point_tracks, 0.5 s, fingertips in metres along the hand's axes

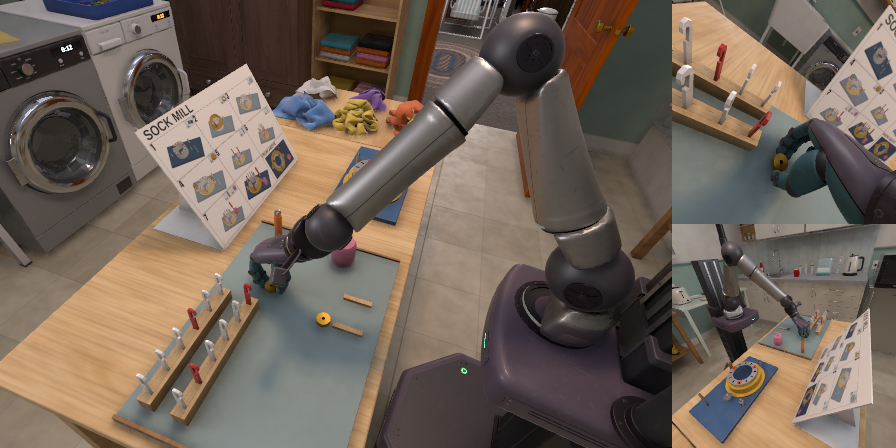R -131 123 742, -7 73 68, -87 -37 32, 23, tips 15 27 125, 24 66 125, 6 65 126, -10 40 66, -22 39 60. Base. Camera 624, 7 -74 -67
0: (267.5, 242.1, 0.661)
1: (279.4, 287.7, 0.735)
2: (262.3, 278.7, 0.749)
3 thumb: (0.015, 0.027, 0.125)
4 index: (0.024, 0.066, 0.125)
5 middle: (0.006, 0.065, 0.126)
6 ring: (-0.010, 0.040, 0.066)
7 little: (-0.022, 0.039, 0.060)
base: (0.000, 0.000, 0.000)

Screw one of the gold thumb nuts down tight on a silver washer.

0: (270.1, 228.2, 0.650)
1: (278.4, 274.1, 0.727)
2: (268.0, 268.8, 0.735)
3 thumb: (0.016, 0.039, 0.122)
4 index: (0.023, 0.063, 0.124)
5 middle: (0.006, 0.060, 0.124)
6 ring: (-0.010, 0.040, 0.063)
7 little: (-0.021, 0.039, 0.057)
